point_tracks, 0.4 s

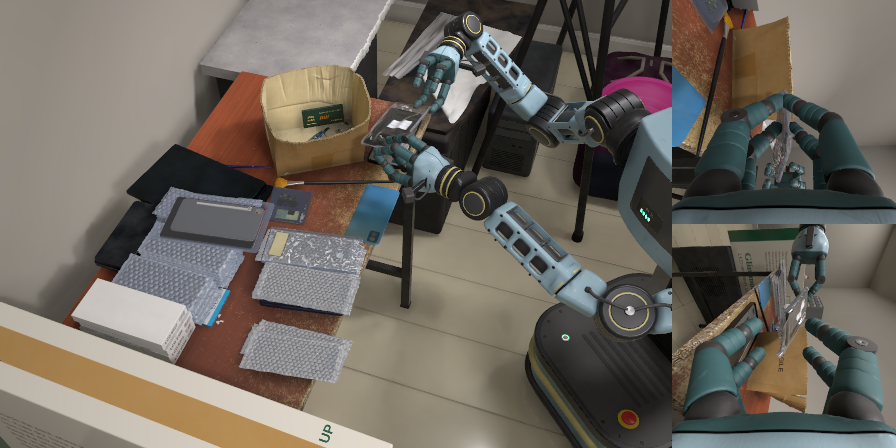R 190 -273 1582, -45 76 -48, -10 -57 -81, 43, tips 19 -30 131, 19 30 131, -19 30 131, -19 -30 131. L 98 -142 1436, -75 -44 50, -3 -73 -68, 0, tips 19 4 131, 19 -6 132, -19 -9 134, -19 10 133. Camera 1127, -5 -65 -76
0: (445.6, 58.2, 1.639)
1: (424.3, 105.2, 1.607)
2: (424.3, 84.1, 1.556)
3: (0.019, -0.030, 0.131)
4: (0.019, 0.030, 0.131)
5: (-0.019, 0.030, 0.131)
6: (-0.019, -0.030, 0.131)
10: (436.5, 174.5, 1.376)
11: (385.8, 145.2, 1.429)
12: (385.6, 153.5, 1.443)
13: (0.019, 0.004, 0.131)
14: (0.019, -0.006, 0.132)
15: (-0.019, -0.009, 0.134)
16: (-0.019, 0.010, 0.133)

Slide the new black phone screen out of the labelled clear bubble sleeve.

0: (447.3, 59.4, 1.640)
1: (425.2, 105.2, 1.605)
2: (425.7, 83.5, 1.555)
4: (0.019, 0.029, 0.131)
10: (436.2, 174.3, 1.376)
11: (385.5, 144.9, 1.429)
12: (385.3, 153.1, 1.442)
13: (0.019, -0.010, 0.124)
14: (0.019, 0.015, 0.120)
15: (-0.019, 0.019, 0.118)
16: (-0.019, -0.015, 0.119)
